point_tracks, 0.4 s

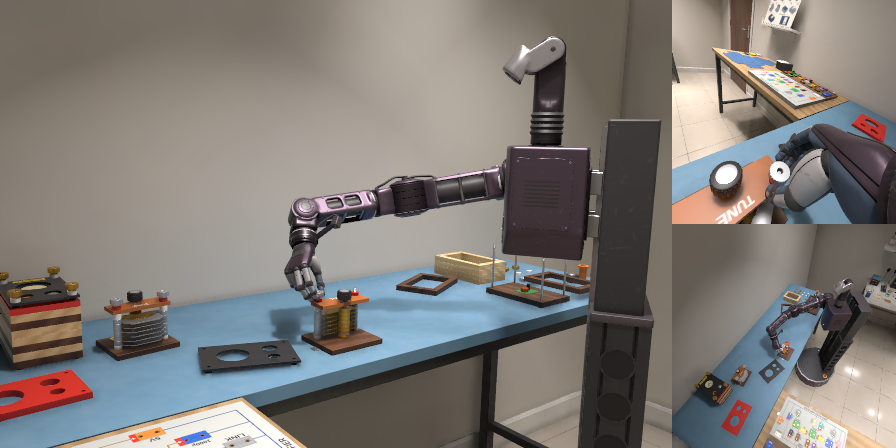R -41 150 1313, 37 93 -4, -42 13 -90, 28, tips 13 19 104, 20 59 105, 6 60 105, -8 34 56, -18 33 50. Base. Camera 455, 1 -99 -15
0: (295.6, 240.9, 1.317)
1: (321.0, 290.3, 1.334)
2: (311.1, 295.4, 1.291)
3: (0.013, 0.019, 0.104)
4: (0.020, 0.059, 0.105)
5: (0.006, 0.060, 0.105)
6: (-0.008, 0.034, 0.056)
7: (-0.018, 0.033, 0.050)
base: (0.000, 0.000, 0.000)

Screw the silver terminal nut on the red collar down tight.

0: (295.5, 240.9, 1.317)
1: (320.0, 290.7, 1.331)
2: (312.1, 294.9, 1.296)
3: (0.013, 0.023, 0.104)
4: (0.020, 0.053, 0.105)
5: (0.006, 0.054, 0.105)
